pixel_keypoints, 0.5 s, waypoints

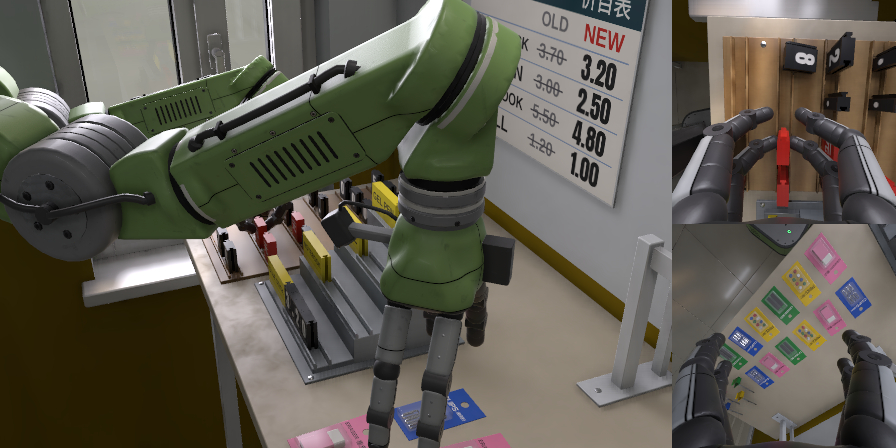R 77 124 577, 2 89 46, 39 -43 81, 126, tips 18 -74 147, 18 74 147, -18 74 147, -18 -74 147. L -132 -10 1201, -8 73 68, 94 -18 30, 23, tips 19 19 147, 18 -20 147, -18 -13 145, -18 12 145. Base. Camera 1429, -2 -89 -46

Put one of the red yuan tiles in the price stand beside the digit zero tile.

R601534498 L423357458434445461411451462t500501500i500501499m500516492r500484492 B500500500
